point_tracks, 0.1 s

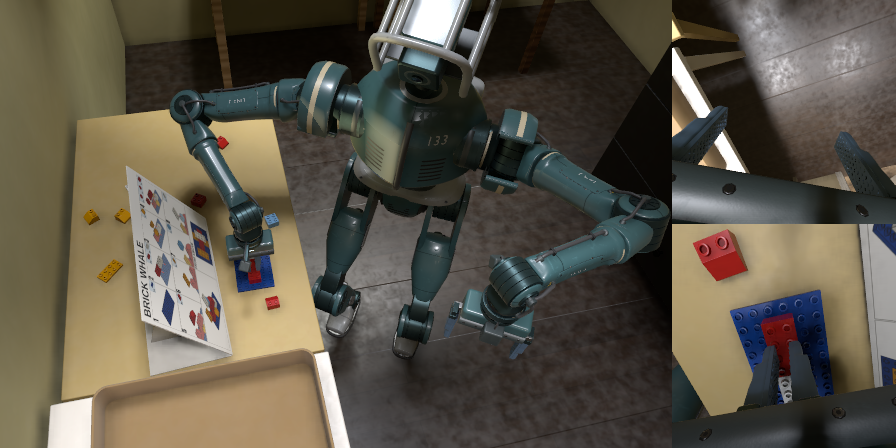R -213 108 1461, -4 59 81, -98 15 -16, 13. L 262 210 1026, -4 59 81, 94 29 -16, 110. Base. Camera 1292, 4 -59 -81
0: (248.2, 238.4, 1.364)
1: (258.4, 263.9, 1.463)
2: (245.7, 265.9, 1.458)
10: (498.3, 308.2, 0.929)
11: (515.7, 351.2, 1.015)
12: (445.0, 327.9, 1.037)
base: (0.000, 0.000, 0.000)

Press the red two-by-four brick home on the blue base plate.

0: (248.2, 239.8, 1.370)
1: (258.7, 265.0, 1.469)
2: (246.1, 267.1, 1.464)
10: (497.0, 309.0, 0.929)
11: (514.8, 351.8, 1.015)
12: (444.0, 328.5, 1.036)
